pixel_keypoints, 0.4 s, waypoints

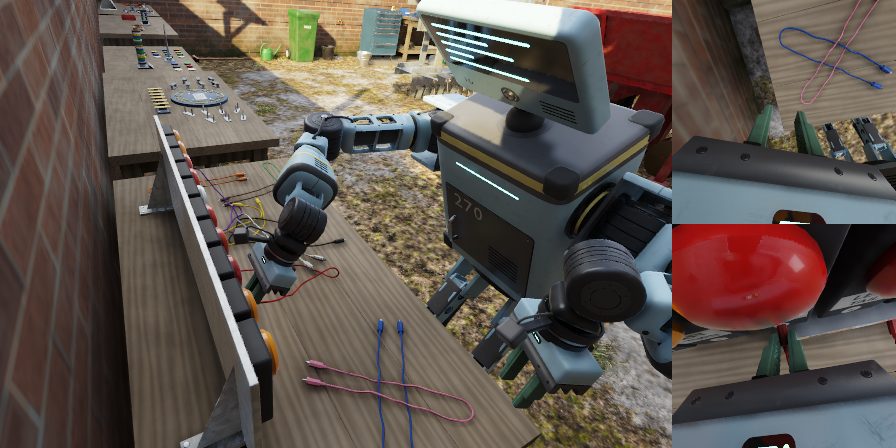R -178 158 715, -56 79 25, -46 -55 70, 12. L 257 231 512, -17 82 55, -5 -57 82, 32. Base. Camera 686, 9 -82 -57

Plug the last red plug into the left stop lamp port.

R434551494405625498401614487 L720659499669716499685767499 B500500500
